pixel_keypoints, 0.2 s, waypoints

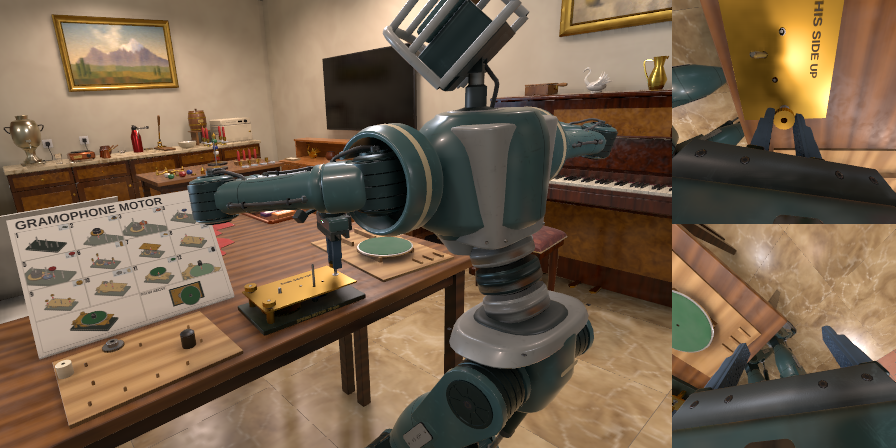R 409 -85 1254, 6 96 28, 100 -8 5, 101. L -3 92 1059, 6 96 28, -32 -25 91, 27. Base. Camera 1272, -6 -96 -28

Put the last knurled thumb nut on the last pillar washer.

R639394500 L495488502496554498501562505 B500500500
